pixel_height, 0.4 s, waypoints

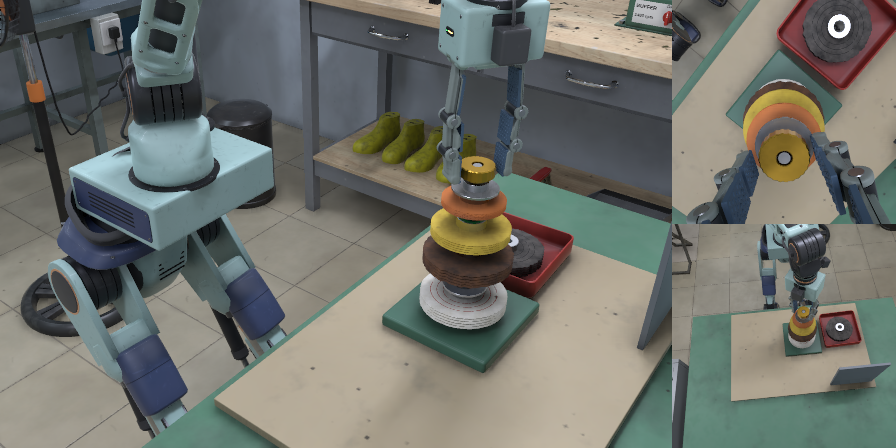R 161 381 757, 0 100 1, 96 0 29, 51. Base. Camera 630, 0 53 85, 100 0 0

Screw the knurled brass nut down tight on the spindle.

R477158249500495500500 B500500500
